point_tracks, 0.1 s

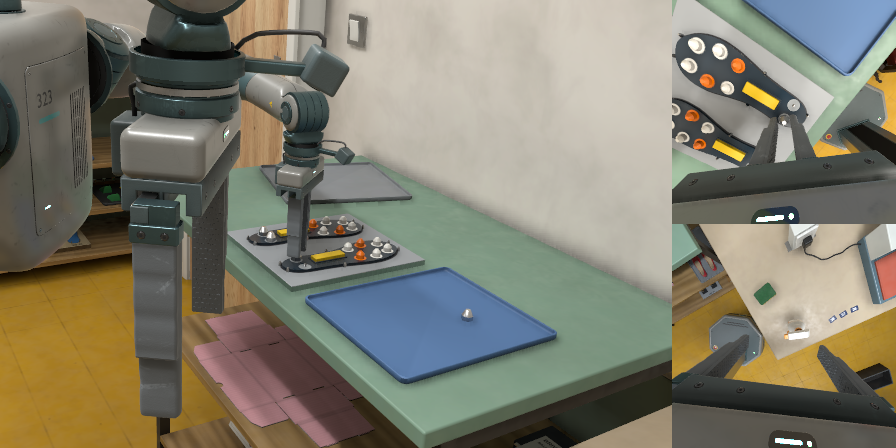R -104 82 535, -7 93 36, -5 35 -93, 128. L -73 44 1424, -7 93 36, -29 33 -90, 23. Base. Camera 595, 7 -93 -36
0: (186.8, 176.8, 0.492)
1: (208.3, 293.2, 0.604)
2: (158.2, 399.6, 0.466)
10: (299.5, 185.6, 1.381)
11: (291.9, 250.5, 1.405)
12: (299.7, 242.3, 1.444)
base: (0.000, 0.000, 0.000)

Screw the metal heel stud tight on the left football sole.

0: (186.9, 177.1, 0.492)
1: (208.4, 293.4, 0.604)
2: (158.3, 399.8, 0.466)
10: (299.5, 184.5, 1.381)
11: (299.1, 249.9, 1.405)
12: (292.4, 240.9, 1.443)
